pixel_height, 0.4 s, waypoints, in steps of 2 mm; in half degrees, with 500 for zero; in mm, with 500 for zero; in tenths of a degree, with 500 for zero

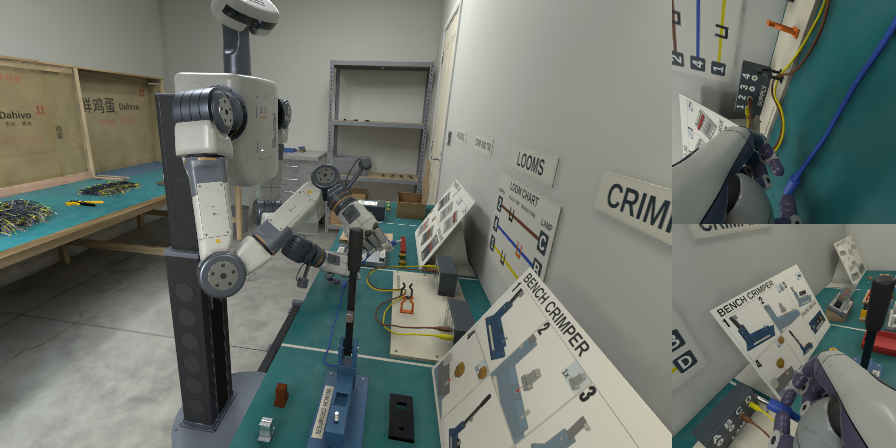R 137 300 762, 69 72 6, 8 0 -100, 0, tips 18 35 106, 19 56 108, 7 45 62, -10 43 55, -22 42 51. L 48 522 1018, 21 80 56, -98 17 13, 11, tips 18 -28 107, 18 -65 108, 6 -44 74, -10 -40 66, -22 -39 60. Base. Camera 1333, 1 31 95, 100 -4 0

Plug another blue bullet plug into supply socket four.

R389248516500500500499t502507497i501492495m500500500r500500500l501500501 L340283402500500503496t500497499i500503499m500500499r500500499l501499499 B500500500
